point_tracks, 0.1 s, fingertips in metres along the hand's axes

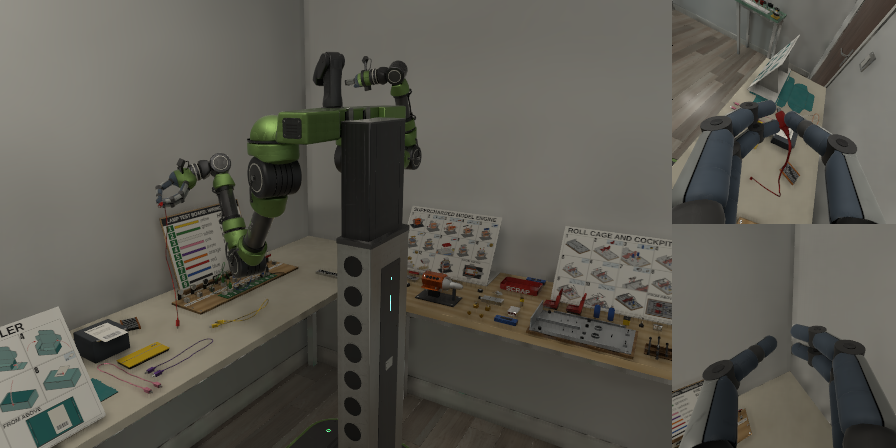R 69 -581 2077, -44 -10 89, 89 -20 41, 15, tips 0 -16 145, 12 16 147, -12 15 147. L -550 -74 1594, -39 66 -65, -92 -31 23, 6, tips 0 9 145, 12 -17 146, -12 -10 145. Base. Camera 804, -1 -97 -26
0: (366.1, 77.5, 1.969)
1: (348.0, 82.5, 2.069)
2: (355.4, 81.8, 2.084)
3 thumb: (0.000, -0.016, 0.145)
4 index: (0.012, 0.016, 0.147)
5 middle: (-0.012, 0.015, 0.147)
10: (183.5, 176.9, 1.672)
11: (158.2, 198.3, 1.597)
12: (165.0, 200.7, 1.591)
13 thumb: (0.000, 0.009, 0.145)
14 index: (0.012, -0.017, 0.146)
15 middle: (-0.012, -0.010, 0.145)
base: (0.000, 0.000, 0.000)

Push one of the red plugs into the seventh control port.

0: (366.1, 77.5, 1.970)
1: (348.0, 82.5, 2.070)
2: (355.5, 81.8, 2.084)
10: (186.8, 186.8, 1.690)
11: (162.4, 208.7, 1.615)
12: (167.7, 210.6, 1.610)
13 thumb: (0.000, -0.002, 0.141)
15 middle: (-0.012, 0.010, 0.135)
